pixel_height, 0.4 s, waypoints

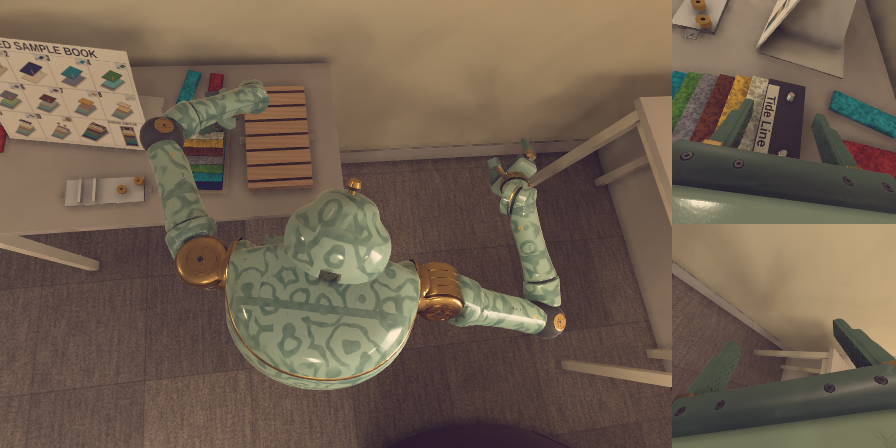R 582 898 451, 30 53 80, 34 -84 42, 110. L -304 1025 598, -79 61 -3, -3 0 100, 70. Base. Camera 1102, 10 96 26, 100 -10 0

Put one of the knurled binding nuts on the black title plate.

R508158204 L201116128508491484500 B500500500
